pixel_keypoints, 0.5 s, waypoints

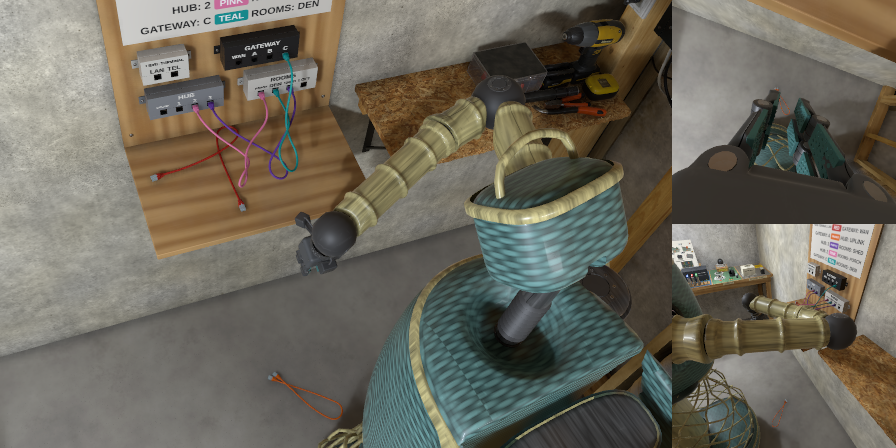R -56 83 1576, -23 28 93, 91 -27 31, 23. Base. Camera 2260, 12 -56 -82

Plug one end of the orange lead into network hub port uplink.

R475584601461618589477610589 B500500500
